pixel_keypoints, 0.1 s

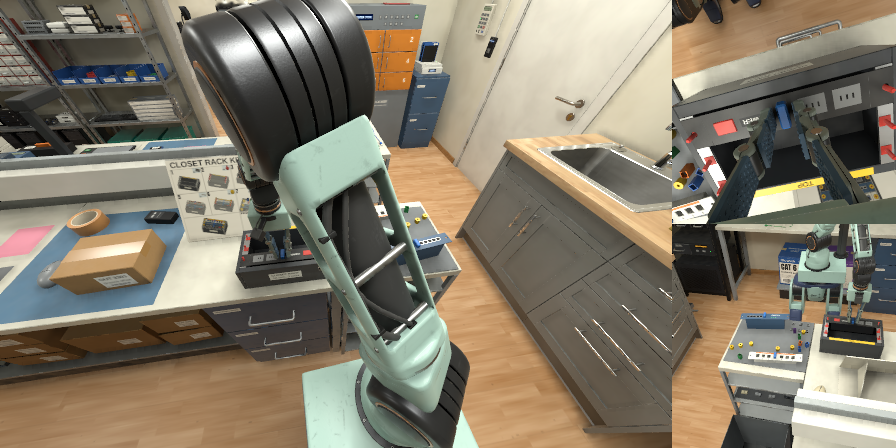R -164 81 678, 1 69 72, -99 10 -9, 24. Base. Camera 676, 0 -69 -72

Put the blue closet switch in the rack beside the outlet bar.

R437496493452535494438538494 B500500500
